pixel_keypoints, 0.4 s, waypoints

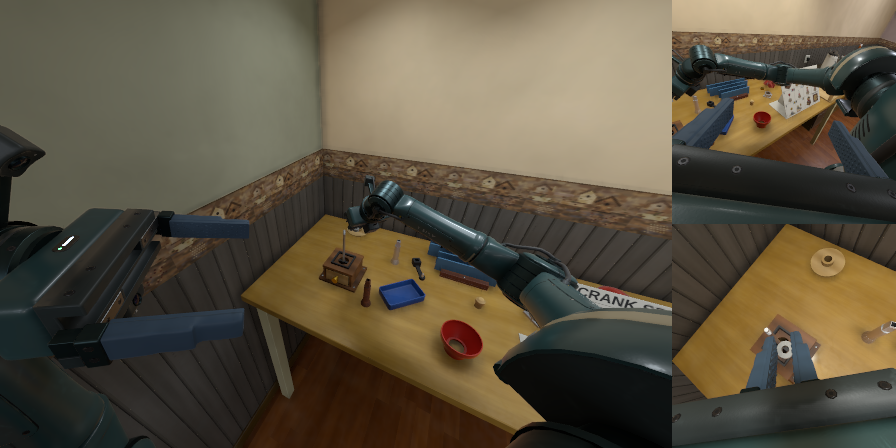R 61 6 694, -23 30 92, 93 -20 30, 17. L -94 38 208, 94 4 35, 27 54 -80, 110. Base. Camera 613, 0 -84 -54

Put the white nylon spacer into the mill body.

R529478501510500500518497498 L219567500
